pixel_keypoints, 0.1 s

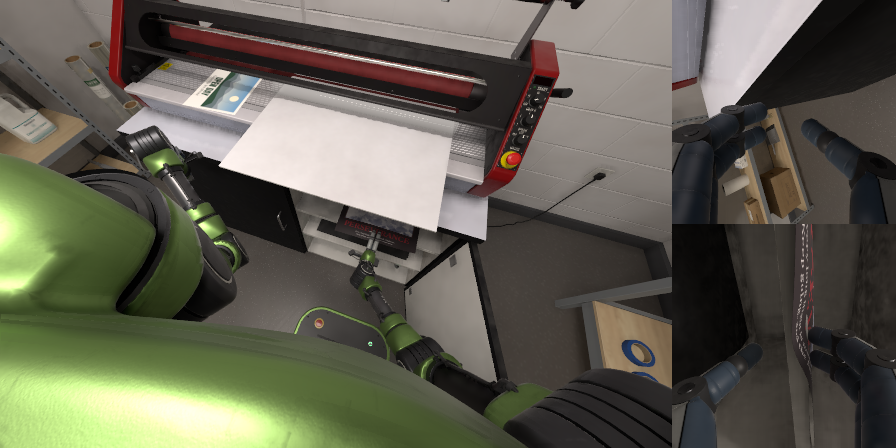R 173 59 995, 35 -77 52, 3 -55 -83, 39, tips 0 -27 146, 12 29 146, -12 29 147. L -550 -216 807, -41 -31 86, 32 83 45, 30, tips 0 24 145, 12 -23 147, -12 -23 147. Camera 1494, 0 -47 -88

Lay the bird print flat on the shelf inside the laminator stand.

R532542518539512512541504524t500500500i500497501m500497500 L342413503351417499345401505t500500500i500500500m500500500
